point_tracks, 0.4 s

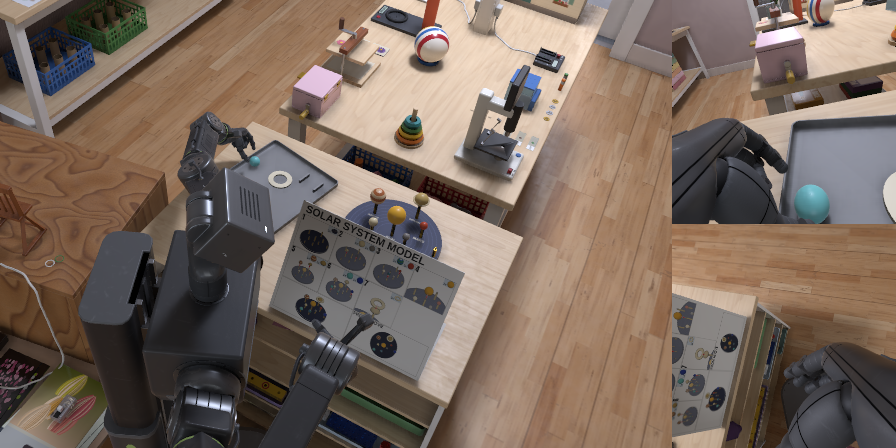R -9 206 1146, -31 -33 89, 45 77 44, 81, tips 13 -10 103, 18 89 104, 3 90 105, -11 90 102, -24 88 86. L -261 -216 2047, 38 70 61, -23 71 -67, 29, tips 13 -11 105, 13 -68 105, 6 -36 63, -8 -34 55, -18 -33 50. Base. Camera 1444, 10 -67 -74
0: (353.2, 382.3, 1.038)
1: (315.6, 323.3, 1.123)
2: (342.7, 364.6, 1.168)
3: (0.013, -0.010, 0.103)
4: (0.018, 0.089, 0.104)
5: (0.003, 0.090, 0.105)
6: (-0.011, 0.090, 0.102)
7: (-0.024, 0.088, 0.086)
10: (230.2, 120.5, 1.975)
11: (246.4, 156.9, 2.031)
12: (251.5, 146.7, 2.064)
13: (0.013, -0.011, 0.105)
14: (0.013, -0.068, 0.105)
15: (0.006, -0.036, 0.063)
16: (-0.008, -0.034, 0.055)
17: (-0.018, -0.033, 0.050)
base: (0.000, 0.000, 0.000)

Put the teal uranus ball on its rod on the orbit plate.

0: (353.3, 382.5, 1.038)
1: (315.7, 323.4, 1.123)
2: (342.8, 364.7, 1.168)
10: (232.0, 123.6, 1.980)
11: (248.1, 159.9, 2.037)
12: (253.2, 149.6, 2.069)
